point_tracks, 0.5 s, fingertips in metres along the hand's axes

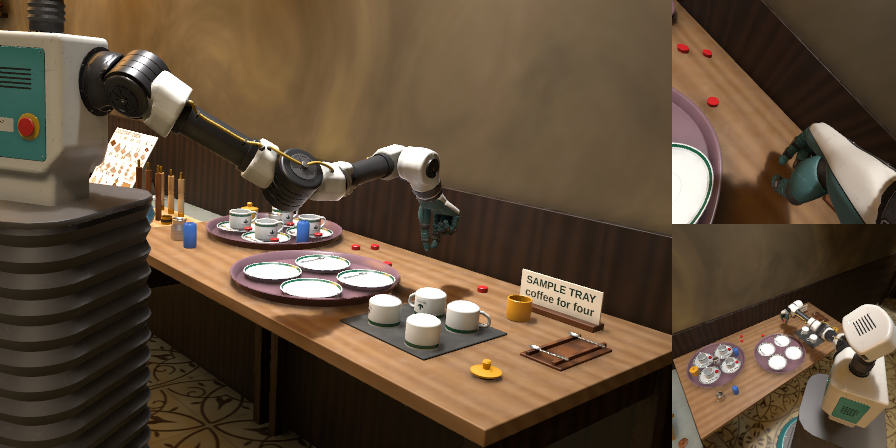R 222 47 1715, -6 98 21, 62 -14 78, 7, tips 15 31 124, 15 63 125, 6 43 74, -10 40 66, -22 39 59. Base. Camera 1320, 5 -97 -22
0: (434.6, 192.5, 1.690)
1: (427.3, 244.2, 1.705)
2: (433.2, 242.4, 1.726)
3 thumb: (0.015, 0.031, 0.124)
4 index: (0.015, 0.063, 0.125)
5 middle: (0.006, 0.043, 0.074)
6 ring: (-0.010, 0.040, 0.066)
7 little: (-0.022, 0.039, 0.059)
base: (0.000, 0.000, 0.000)

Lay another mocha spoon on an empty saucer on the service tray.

0: (434.3, 192.3, 1.690)
1: (427.1, 243.9, 1.705)
2: (433.1, 242.1, 1.726)
4 index: (0.015, 0.062, 0.125)
6 ring: (-0.010, 0.041, 0.065)
base: (-0.022, -0.080, -0.065)
